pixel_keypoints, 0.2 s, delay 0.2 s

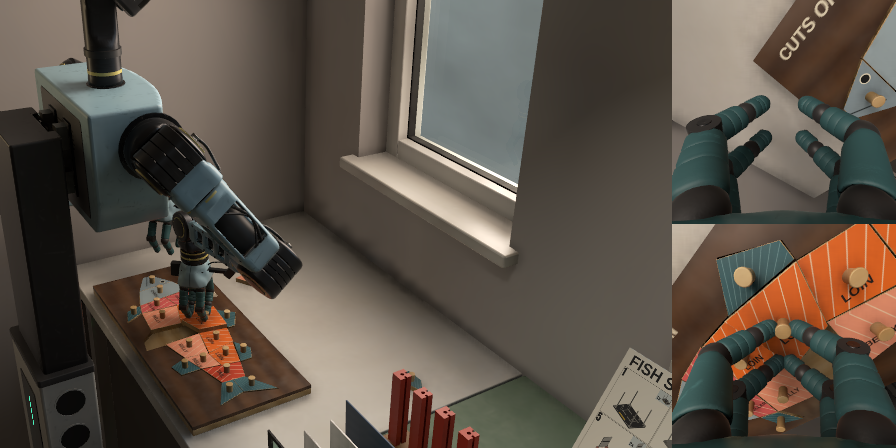R -308 196 1840, -3 89 45, -14 44 -89, 7, tips 19 -12 131, 19 11 131, -19 6 130, -19 -6 130. L -419 52 2066, -2 89 45, -30 42 -85, 23, tips 19 20 131, 19 -20 131, -19 -20 131, -19 19 131. Base. Camera 1872, 3 -90 -44

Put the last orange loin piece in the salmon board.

R360565502363632501361639504t500508497i500488495m500489495r500511495 L329465500327536499337523502t500500500i500499500m500500500r500500500 B500500500
